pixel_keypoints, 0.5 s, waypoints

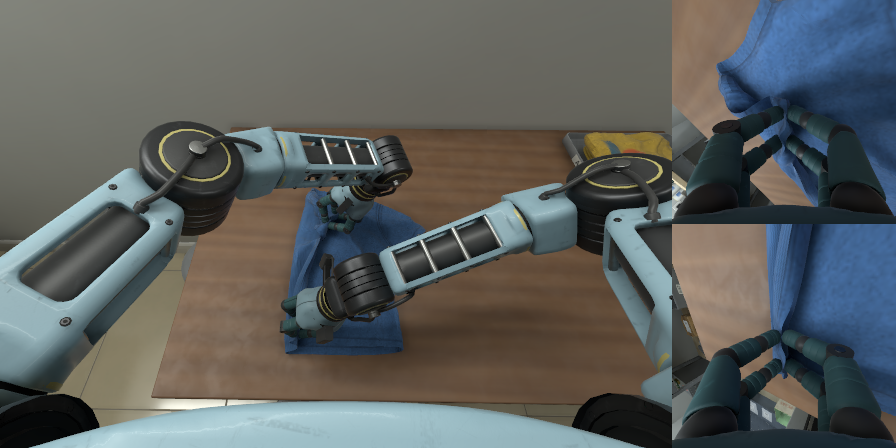R -69 185 565, -48 48 74, 88 25 41, 0, tips 19 -10 129, 19 6 128, -19 7 129, -19 -9 129. L -6 -15 682, -41 39 82, 71 70 2, 0, tips 19 9 129, 19 -7 128, -19 -7 128, -19 9 128. Base. Head 0 57. Camera 604, 0 -54 -84

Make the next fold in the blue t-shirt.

R490618498457645500467647500t500521488i500472481m500469480r500531479 L520451500t499478488i500530478m500532477r500468477 B500500500 E500500
